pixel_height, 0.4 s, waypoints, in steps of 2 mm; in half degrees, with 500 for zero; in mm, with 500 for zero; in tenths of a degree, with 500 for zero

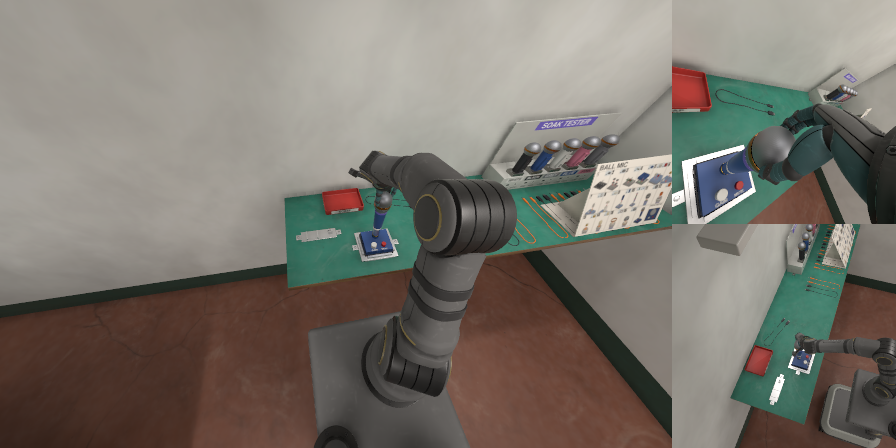R 161 528 538, -1 100 0, 71 1 70, 53, tips 13 6 104, 20 71 105, 5 71 106. Base. Camera 1558, 0 78 63, 100 0 0

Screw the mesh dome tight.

R383197515499596499485t501506500i500498500m500498499
